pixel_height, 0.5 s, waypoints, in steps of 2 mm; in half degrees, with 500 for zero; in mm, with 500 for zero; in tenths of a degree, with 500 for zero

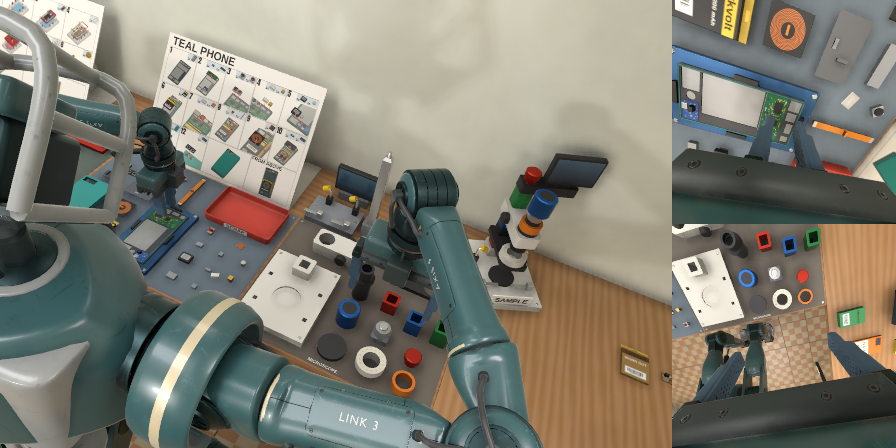R 170 622 475, 0 100 0, 92 0 -40, 110. L -263 848 845, 2 100 -1, 33 0 94, 26. Base. Camera 1675, 10 71 70, 99 -14 0

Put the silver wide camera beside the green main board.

R390294526 L182167411501431502498 B500500500
